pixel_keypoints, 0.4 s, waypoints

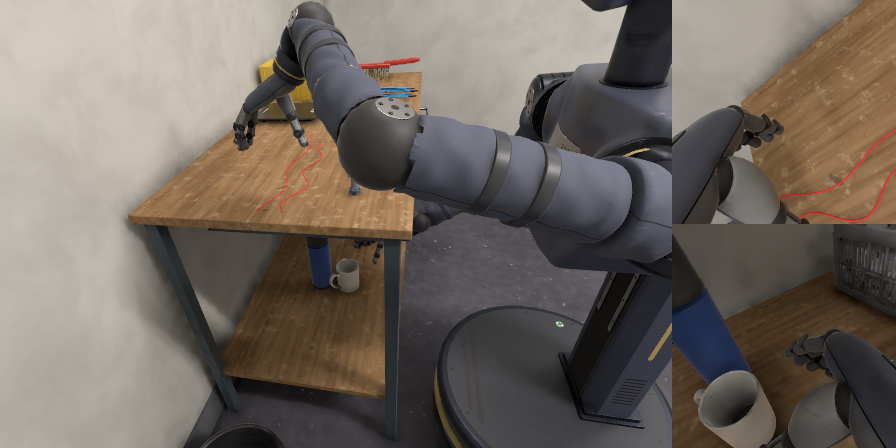R 103 100 1287, -57 82 7, -53 -44 72, 96, tips 15 -12 123, 21 105 124, 4 106 126, -13 107 122, -28 102 104. L -121 -164 719, 8 82 56, 98 5 -21, 96, tips 15 12 123, 21 -106 124, 4 -106 125, -13 -107 122, -28 -104 102. Camera 934, -8 -82 -56

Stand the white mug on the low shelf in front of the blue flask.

R552489500543543500524520500t500500500i500500500m500500500r500500500l499503498 L427281500
